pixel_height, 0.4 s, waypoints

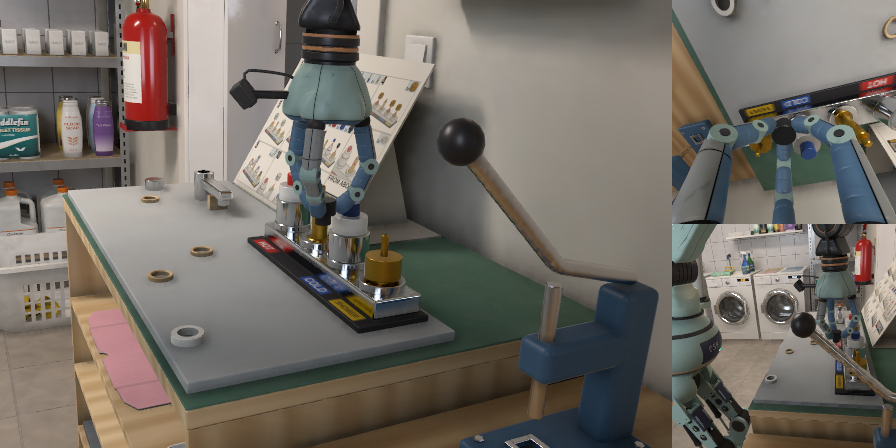R -4 197 753, 0 100 0, 28 0 96, 21, tips 0 -18 146, 16 9 146, -17 9 146. Base. Camera 325, 1 28 96, 100 -5 0

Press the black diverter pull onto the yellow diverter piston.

R377194144500500499485t500516492i480488488m520488488
